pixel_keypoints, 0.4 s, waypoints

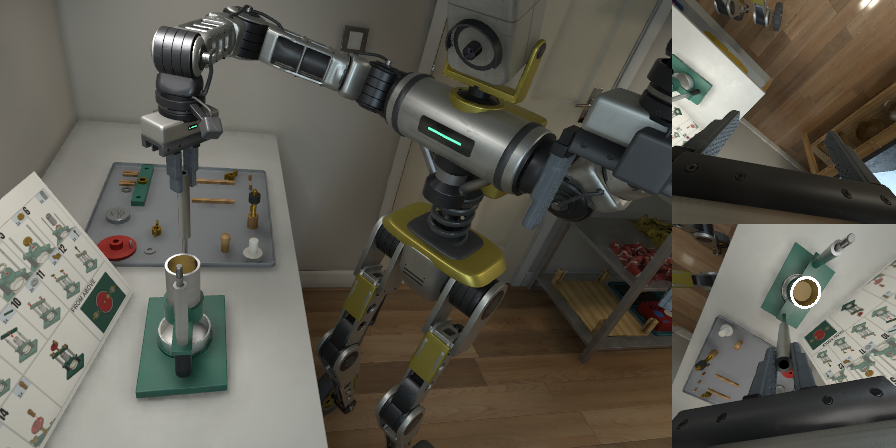R -252 -70 753, -17 80 58, -54 42 -73, 18. L 224 23 388, -17 80 57, 67 52 -53, 110. Base. Camera 739, 17 -80 -57

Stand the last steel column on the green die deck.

R346380543355469535341479543 L846341499 B499500500
